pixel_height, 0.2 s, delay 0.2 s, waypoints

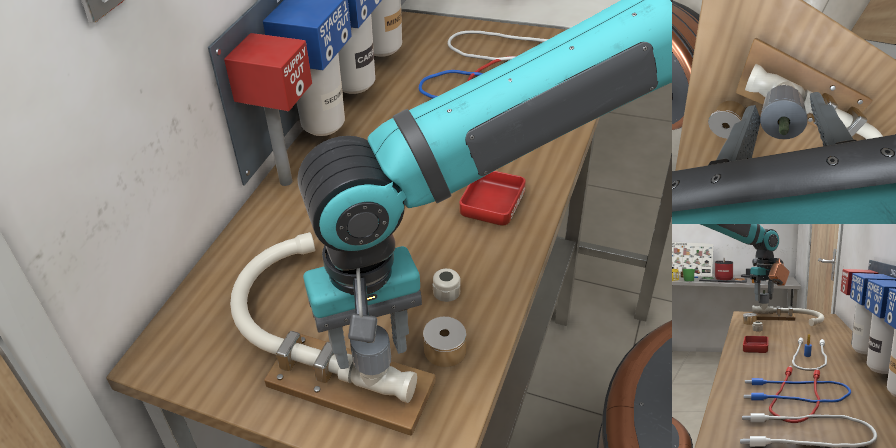R -38 669 532, 0 100 0, -97 0 -24, 56. Camera 755, -8 67 74, 99 11 0

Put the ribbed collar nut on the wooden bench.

R370346087500500500460
